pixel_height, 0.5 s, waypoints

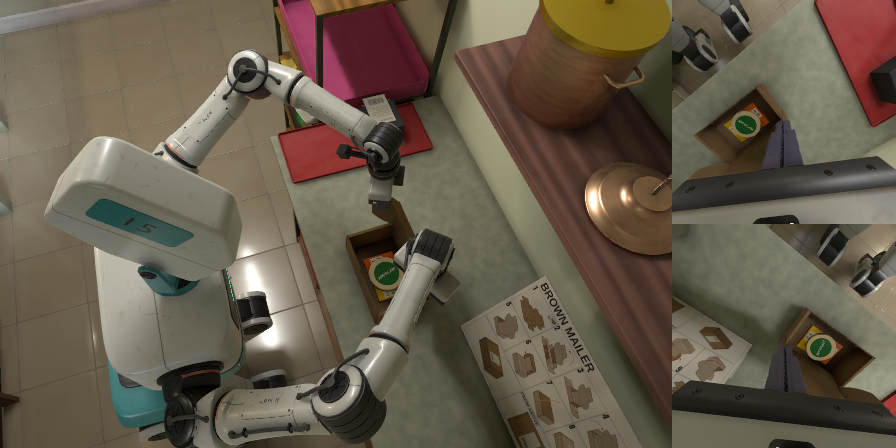R 207 1042 359, 9 100 3, -70 4 71, 1. L 133 1039 582, 9 100 3, 16 -5 99, 1. Base. Camera 1215, 2 89 45, 100 -2 0

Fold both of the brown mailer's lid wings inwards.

R408289164513558489499 L377214167496441483499
